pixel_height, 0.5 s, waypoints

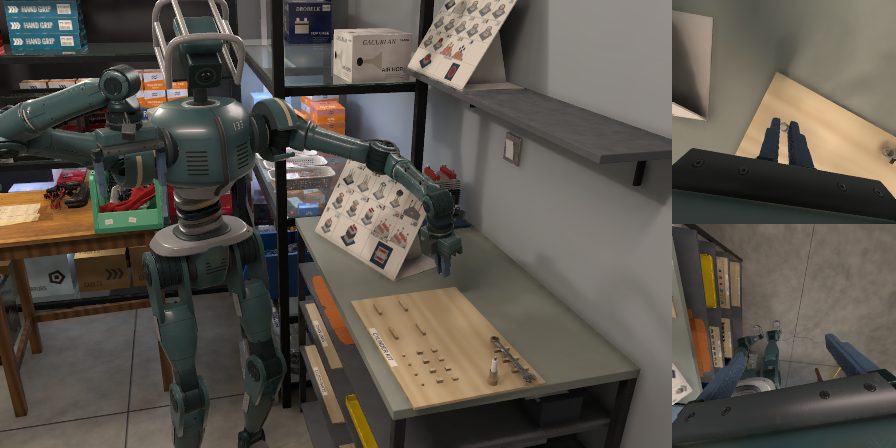R -411 424 1176, 0 100 0, -82 0 -57, 110. L 294 745 1429, 16 98 15, 52 4 -86, 12. Base. Camera 842, 0 40 92, 100 -1 0

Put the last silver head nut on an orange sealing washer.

R132184418 L465227144507462507497 B500500500
